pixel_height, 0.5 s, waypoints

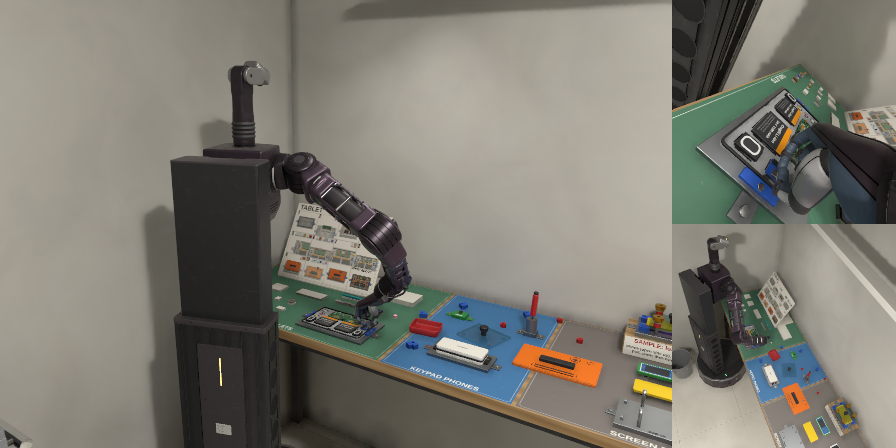R 96 743 1509, 0 100 0, -85 0 53, 0, tips 14 34 90, 18 42 91, 5 37 55, -8 34 49, -18 33 44. Base. Camera 754, 0 27 96, 100 -1 0

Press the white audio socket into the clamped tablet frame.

R364322021500500500505t500493501i498510501m500500507r500499505l500500504 B500500500
